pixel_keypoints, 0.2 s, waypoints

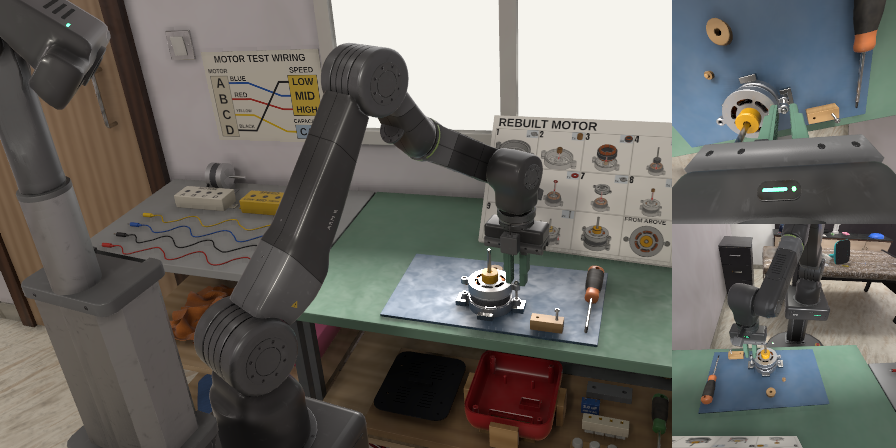R 352 104 1316, 13 88 46, 84 15 -52, 16. Base. Camera 813, -13 -88 -45

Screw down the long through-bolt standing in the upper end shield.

R678496500669577495687577505 B500501500
